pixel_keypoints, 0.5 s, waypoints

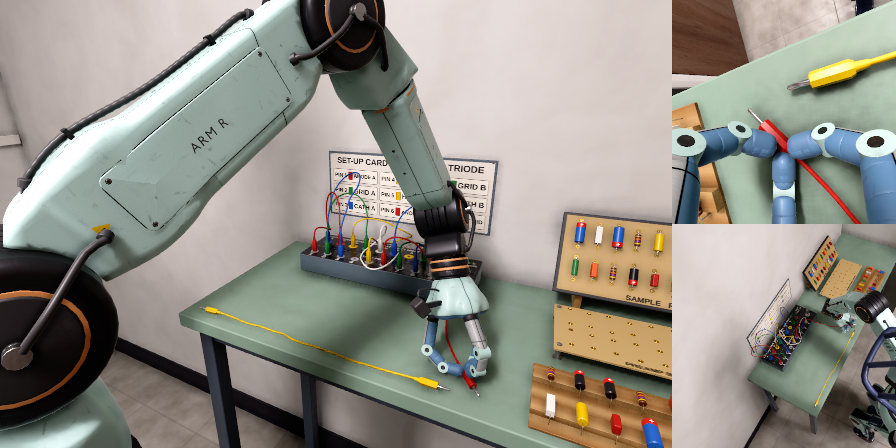R 201 231 586, 12 98 -14, -17 16 97, 8, tips 0 -15 132, 10 6 132, -8 5 133. Base. Camera 428, -3 -94 -34

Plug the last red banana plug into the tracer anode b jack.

R616608501632728509625724495t500509495i485491489m513492488 B500500500
